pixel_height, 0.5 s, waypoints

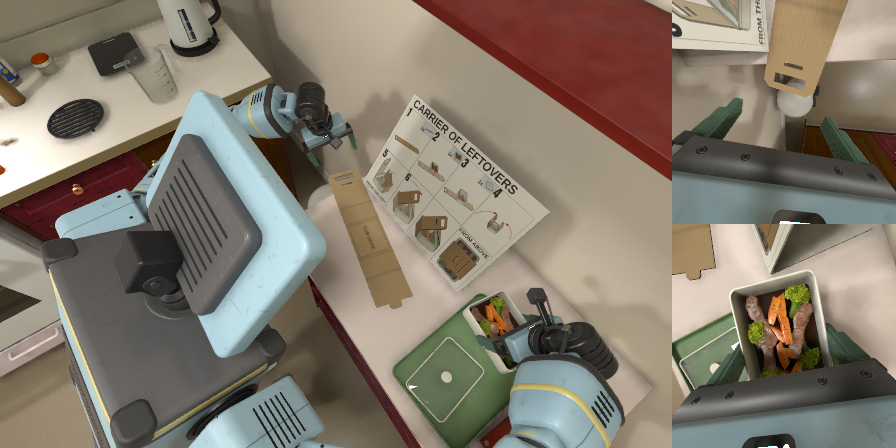R 336 784 163, -17 92 36, 91 1 41, 100. L -35 775 668, 24 97 8, -92 25 -29, 110. Base. Camera 868, -3 87 49, 100 4 0

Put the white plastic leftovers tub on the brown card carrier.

R468310103500570499495 L333152093 B500500500
